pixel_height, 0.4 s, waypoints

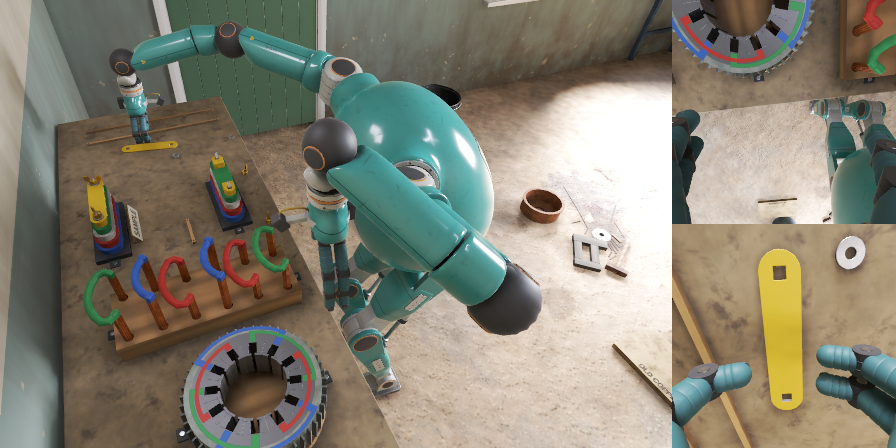R -554 805 1185, 0 100 -1, 22 -1 -97, 45, tips 0 -32 130, 12 31 130, -12 31 130. L 2 575 491, 0 100 0, -25 0 97, 126, tips 0 75 145, 12 -74 147, -12 -74 147. Base. Camera 846, 2 70 71, 100 -3 0

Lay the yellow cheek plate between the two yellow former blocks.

R149146000500500500501t500500500i500501501m500500500 L325264271
